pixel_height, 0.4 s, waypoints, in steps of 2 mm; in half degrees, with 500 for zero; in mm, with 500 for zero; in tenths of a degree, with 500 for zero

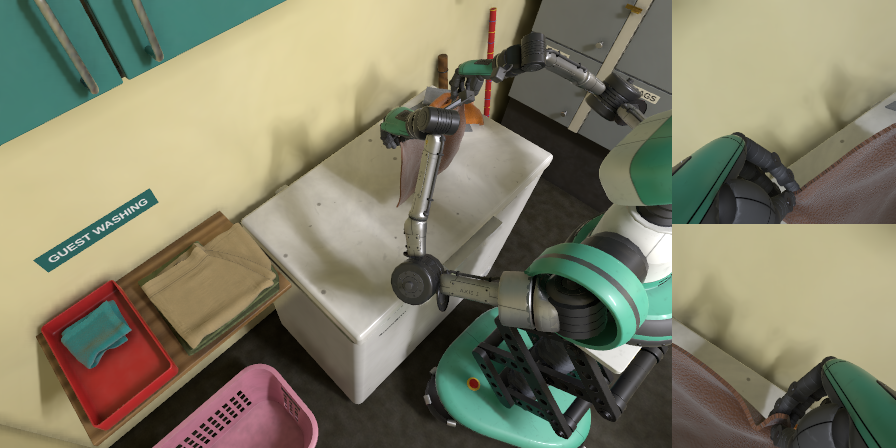R 291 762 903, -18 98 0, -71 -13 69, 0, tips 14 41 123, 22 53 126, 4 55 125, -12 48 121, -28 50 109. L 133 762 766, 4 98 19, 60 13 -79, 0, tips 17 -49 121, 24 -57 126, 4 -49 125, -13 -47 122, -28 -49 110. Base. Camera 1906, -3 83 56, 100 4 0

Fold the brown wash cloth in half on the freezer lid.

R459098572500500500500t503518493i498487494m500494498r500500500 L403138573500500500500t504470480i495522489m502513493r500500500l500499500 B519536500
